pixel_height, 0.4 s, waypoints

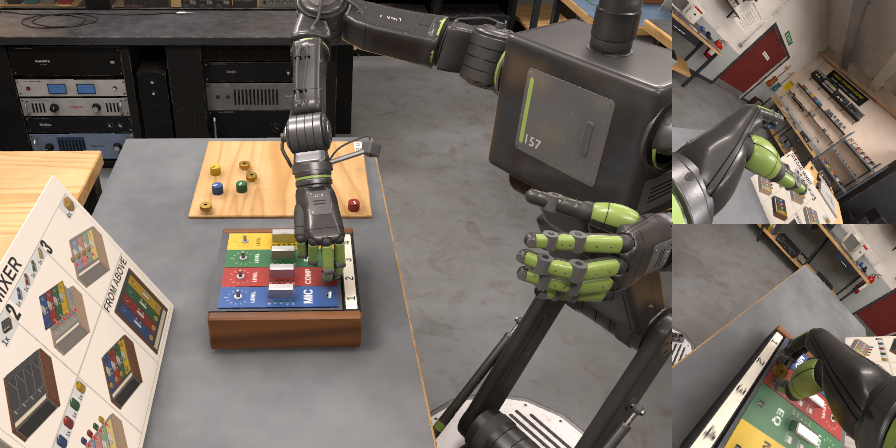R 2 690 907, 2 100 1, 18 1 -98, 17, tips 15 29 124, 23 61 125, 6 61 125, -9 40 60, -21 40 55. L 201 363 557, -96 -9 28, 26 13 96, 96, tips 15 12 123, 21 -106 124, 4 -106 125, -13 -107 122, -28 -104 102. Base. Camera 782, 1 55 83, 100 -2 0

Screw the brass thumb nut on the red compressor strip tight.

R329267091500552500486t503515496i499495499m500493497r499500497l500500498 L535219419 B500500500
